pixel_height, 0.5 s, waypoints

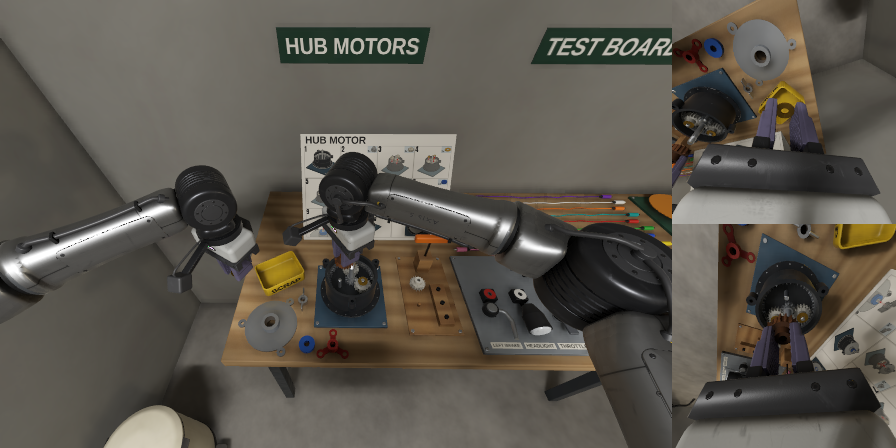R 20 419 325, 1 100 0, -53 0 85, 17. L -190 424 297, 0 100 0, -86 0 51, 19. Base. Head 0 46. Camera 608, 0 72 70, 100 0 0

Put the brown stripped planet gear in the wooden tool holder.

R376257196499462500483 L237266184500500500481 B500500500
